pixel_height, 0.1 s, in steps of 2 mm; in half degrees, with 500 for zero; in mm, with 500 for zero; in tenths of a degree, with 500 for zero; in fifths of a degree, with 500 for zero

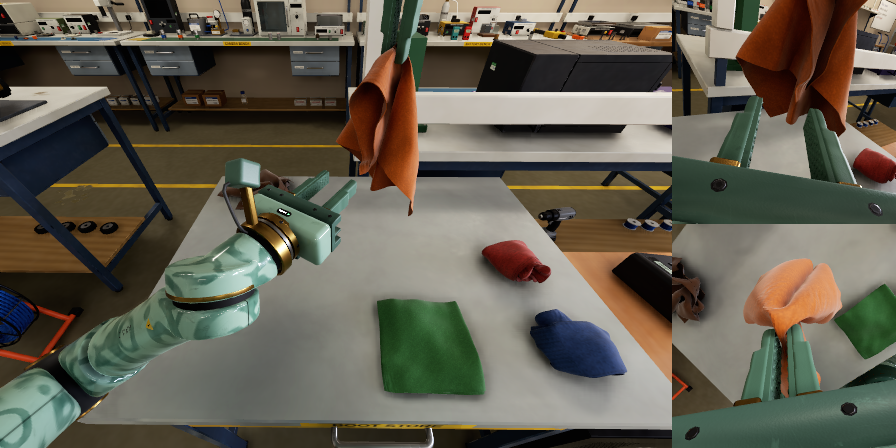R 73 58 375, 1 97 24, 87 11 -48, 7. L -1 211 308, 54 0 84, 84 0 -54, 36. Base. Head 0 43. Camera 1268, 0 68 73, 100 0 0

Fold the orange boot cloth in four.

R395048605500500500497 L335184529 B500500500
